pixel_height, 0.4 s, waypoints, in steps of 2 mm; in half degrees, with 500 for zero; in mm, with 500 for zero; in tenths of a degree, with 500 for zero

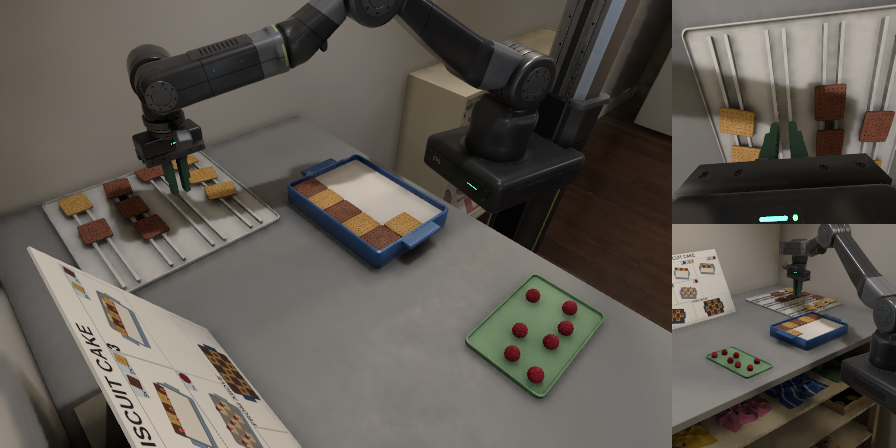R -284 507 708, 1 100 -1, -75 0 -66, 13. Base. Camera 1419, 3 64 77, 100 -4 0

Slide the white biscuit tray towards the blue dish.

R169186454500500501500 B500500500
